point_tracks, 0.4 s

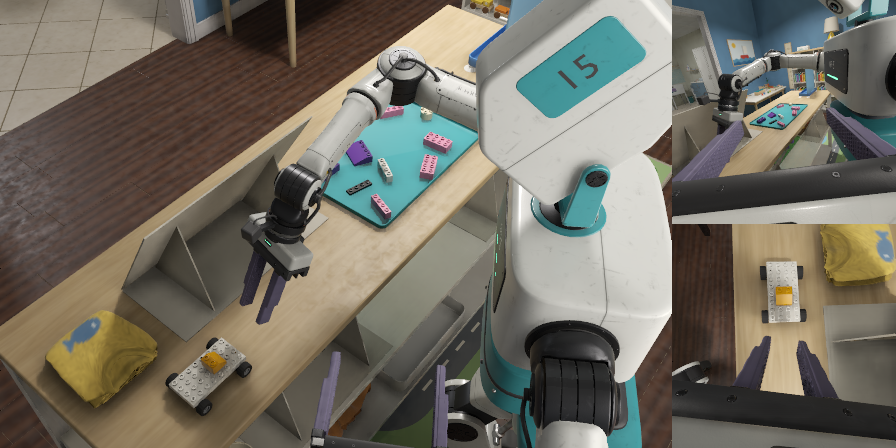R -144 150 1224, -32 81 49, -63 -57 52, 40. L 68 195 909, 15 -67 72, 99 11 -10, 128. Base. Camera 1099, 0 -68 -73
0: (273.0, 254.0, 1.165)
1: (264.2, 317.5, 1.208)
2: (244.9, 296.1, 1.240)
10: (376.8, 452.4, 0.822)
11: (442.1, 377.1, 0.901)
12: (331.2, 362.5, 0.916)
base: (0.000, 0.000, 0.000)

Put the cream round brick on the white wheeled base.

0: (321.1, 218.7, 1.225)
1: (303.5, 278.7, 1.270)
2: (290.8, 253.2, 1.312)
10: (376.6, 452.1, 0.822)
11: (442.1, 377.1, 0.901)
12: (331.2, 362.2, 0.916)
